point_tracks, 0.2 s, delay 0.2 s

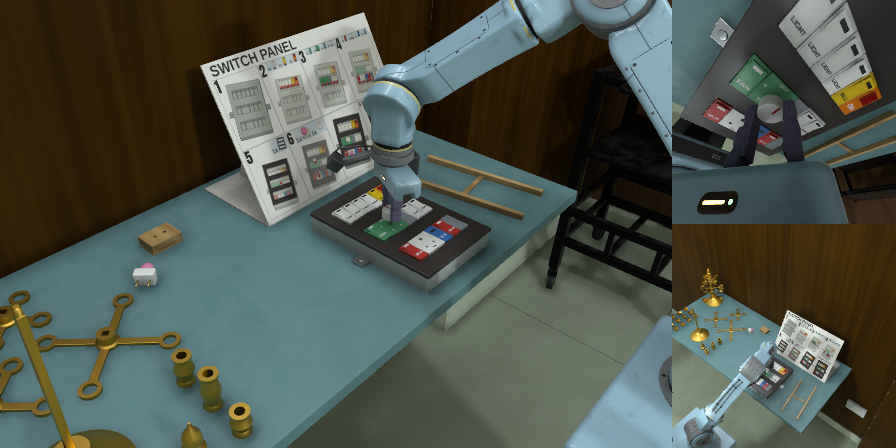R 89 -33 1077, -1 83 56, -29 -54 79, 26. Camera 1475, 0 -82 -57
0: (391.9, 139.6, 1.009)
1: (392.7, 210.5, 1.059)
2: (383.0, 196.4, 1.095)

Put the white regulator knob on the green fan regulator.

0: (392.1, 145.6, 1.016)
1: (391.2, 214.1, 1.070)
2: (383.8, 203.1, 1.098)
